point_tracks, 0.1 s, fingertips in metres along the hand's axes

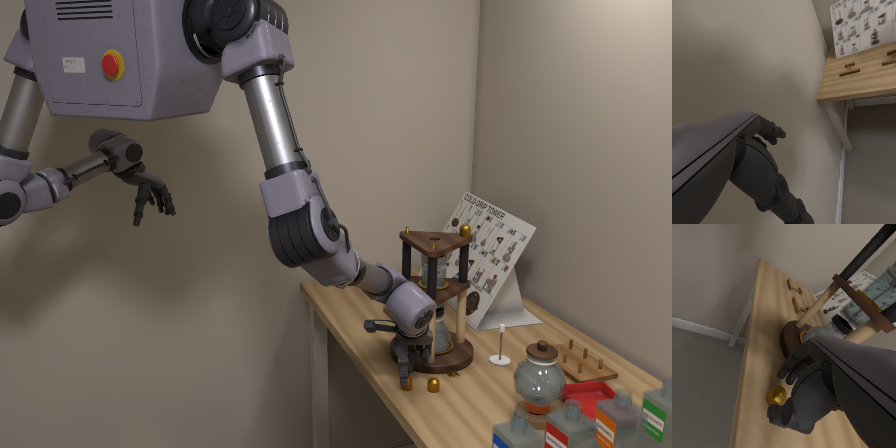R 145 316 1338, 1 96 27, 16 -27 95, 36, tips 15 22 124, 23 72 125, 5 73 125, -11 40 66, -27 38 59. L -465 -21 1614, 2 96 27, -47 25 -85, 96, tips 15 12 123, 26 -105 124, 5 -106 125, -16 -106 122, -40 -102 103. Base. Camera 706, -1 -96 -27
0: (404.8, 320.0, 1.306)
1: (402.8, 378.9, 1.312)
2: (404.1, 365.9, 1.365)
3 thumb: (0.015, 0.022, 0.124)
4 index: (0.023, 0.072, 0.125)
5 middle: (0.005, 0.073, 0.125)
6 ring: (-0.011, 0.040, 0.066)
7 little: (-0.027, 0.038, 0.059)
10: (148.1, 168.6, 1.581)
11: (136.0, 220.5, 1.565)
12: (168.5, 209.7, 1.663)
13 thumb: (0.015, 0.012, 0.123)
14 index: (0.026, -0.105, 0.124)
15 middle: (0.005, -0.106, 0.125)
16 ring: (-0.016, -0.106, 0.122)
17 little: (-0.040, -0.102, 0.103)
base: (0.000, 0.000, 0.000)

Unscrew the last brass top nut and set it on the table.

0: (406.1, 307.6, 1.298)
1: (401.8, 366.7, 1.305)
2: (407.5, 354.5, 1.356)
3 thumb: (0.015, 0.021, 0.124)
4 index: (0.023, 0.072, 0.126)
10: (148.0, 168.6, 1.581)
11: (136.0, 220.5, 1.565)
12: (168.5, 209.7, 1.663)
